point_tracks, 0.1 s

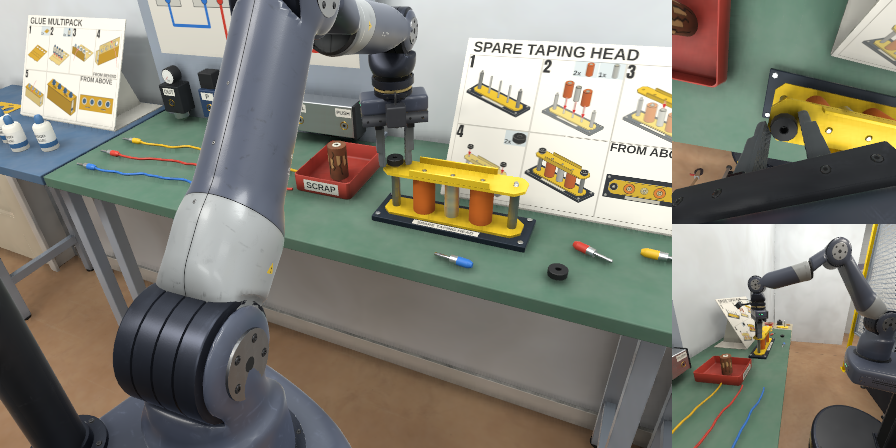R 106 -119 968, 9 83 55, 100 -9 -3, 36. Camera 565, -9 -83 -56
0: (392.2, 92.6, 0.902)
1: (378.7, 158.1, 0.969)
2: (409.6, 155.4, 0.967)

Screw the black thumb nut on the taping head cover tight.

0: (392.2, 92.5, 0.902)
1: (381.3, 161.2, 0.959)
2: (407.0, 152.3, 0.978)
